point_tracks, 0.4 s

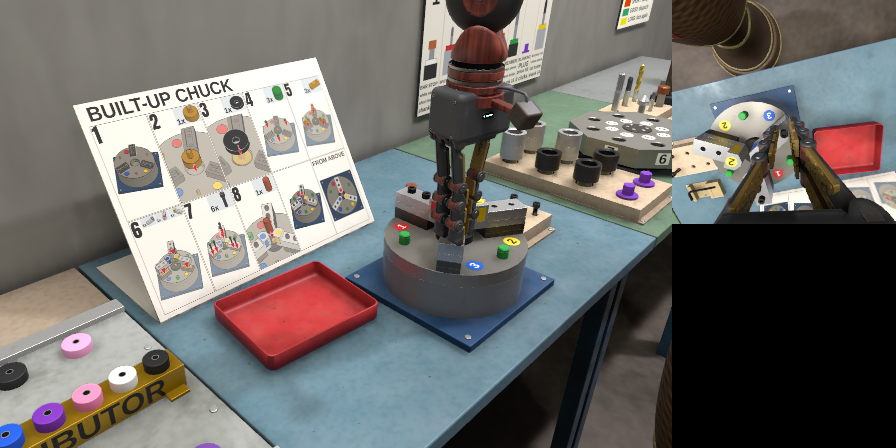R 158 -2 755, -1 88 47, -83 26 -50, 17. Camera 507, 1 -88 -47
0: (467.3, 133.3, 0.698)
1: (467.1, 218.0, 0.764)
2: (446.5, 225.4, 0.745)

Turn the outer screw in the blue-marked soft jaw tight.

0: (468.1, 135.1, 0.704)
1: (456.7, 217.6, 0.773)
2: (459.2, 228.0, 0.748)
